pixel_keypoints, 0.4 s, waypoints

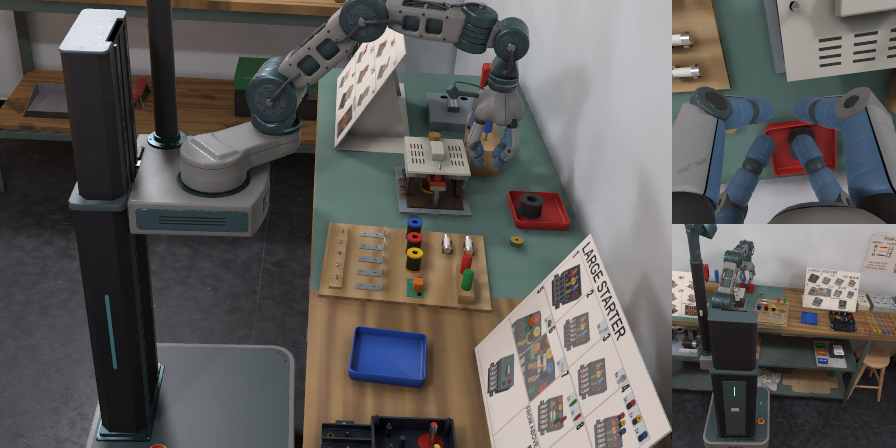R 325 -146 1804, -7 82 56, 80 -29 53, 32, tips 0 -26 157, 26 0 158, 0 26 158, -26 0 157. Base. Camera 1017, 6 -83 -55

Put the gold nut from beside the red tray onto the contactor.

R691381470676467467686449476t500500500i500500500m500500500r500500500 B500500500
